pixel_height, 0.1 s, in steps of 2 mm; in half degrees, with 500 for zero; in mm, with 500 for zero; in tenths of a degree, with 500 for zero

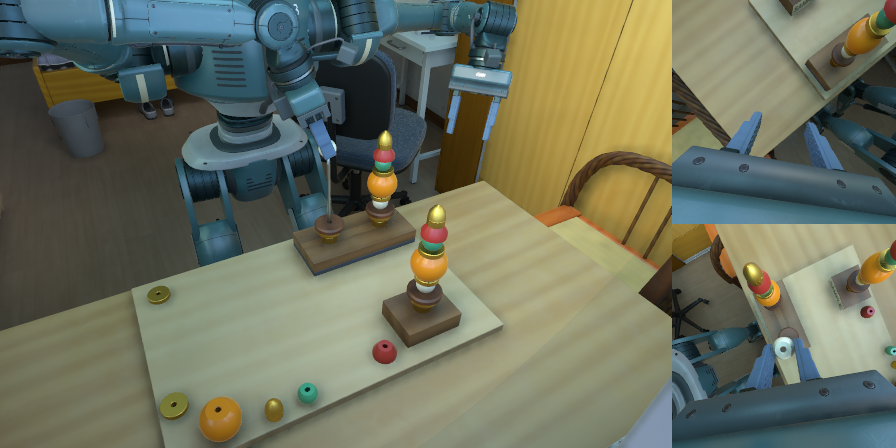R -18 373 684, 33 94 9, 26 0 -97, 28. L 265 435 855, -17 91 -38, -91 0 41, 60. Base. Camera 1404, 0 62 79, 100 0 0

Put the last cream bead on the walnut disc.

R325148511500500500490 L468130484
